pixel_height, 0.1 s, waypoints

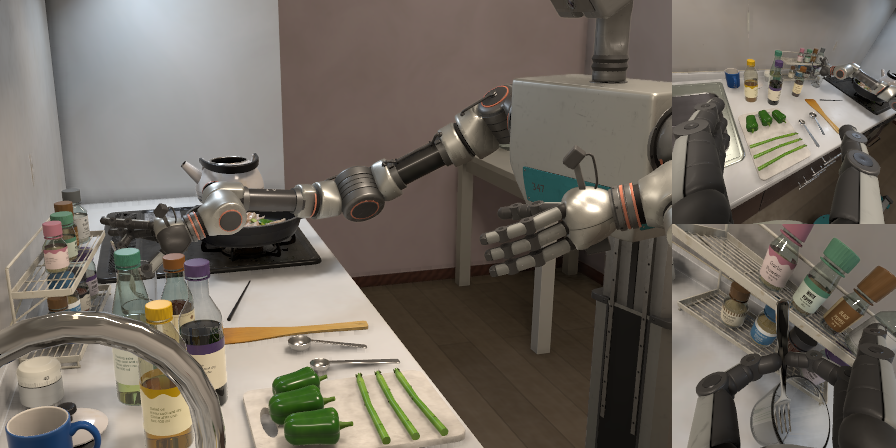R -446 487 1495, -90 33 -29, -43 -55 71, 2, tips 0 -12 128, 23 92 138, 0 8 131, -23 93 136. L 224 302 1022, -90 29 32, 30 -11 95, 126, tips 0 76 145, 23 -74 147, 0 -74 147, -23 -74 147. Base. Camera 621, 0 27 96, 100 2 0

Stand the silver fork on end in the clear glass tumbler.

R119260133500500500499t500500501i500501500m500500499r500500500 L502231320 B500500500
